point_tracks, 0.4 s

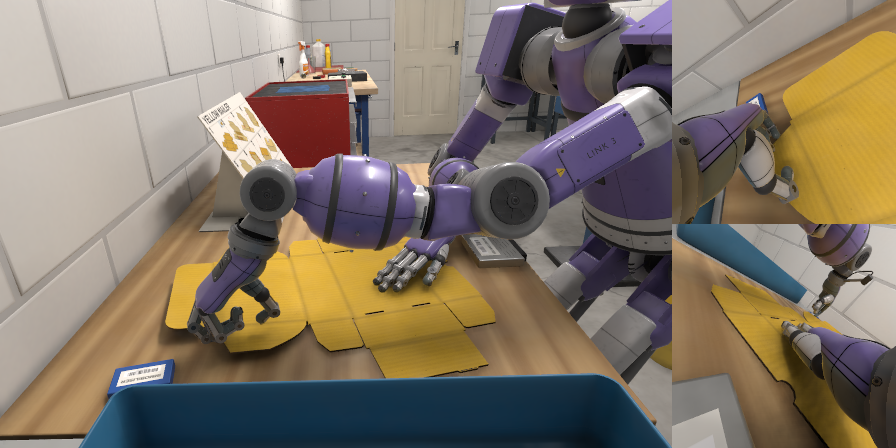R 161 129 826, -16 97 19, -71 2 -70, 32, tips 55 104 74, 27 147 92, 4 155 100, -17 146 97. L -132 156 630, 25 86 44, 92 -36 17, 31, tips 16 -17 107, 15 -81 108, 6 -44 75, -10 -40 66. Base. Camera 1210, -4 -92 -39
0: (433.7, 230.2, 0.803)
1: (428.6, 290.3, 0.845)
2: (412.5, 293.9, 0.808)
3: (0.055, 0.104, 0.074)
4: (0.027, 0.147, 0.092)
5: (0.004, 0.155, 0.100)
6: (-0.017, 0.146, 0.097)
10: (210.9, 263.3, 0.577)
11: (259.6, 325.0, 0.635)
12: (225.5, 339.3, 0.626)
13: (0.016, -0.017, 0.107)
14: (0.015, -0.081, 0.108)
15: (0.006, -0.044, 0.075)
16: (-0.010, -0.040, 0.066)
base: (0.000, 0.000, 0.000)

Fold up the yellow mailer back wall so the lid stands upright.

0: (430.7, 237.3, 0.805)
1: (427.3, 295.8, 0.847)
2: (415.9, 300.1, 0.823)
4: (0.027, 0.144, 0.095)
5: (0.006, 0.131, 0.121)
6: (-0.018, 0.140, 0.103)
10: (210.6, 249.8, 0.570)
11: (257.8, 313.7, 0.627)
12: (233.9, 324.6, 0.621)
13: (0.016, -0.016, 0.108)
14: (0.017, -0.070, 0.105)
15: (0.006, -0.043, 0.074)
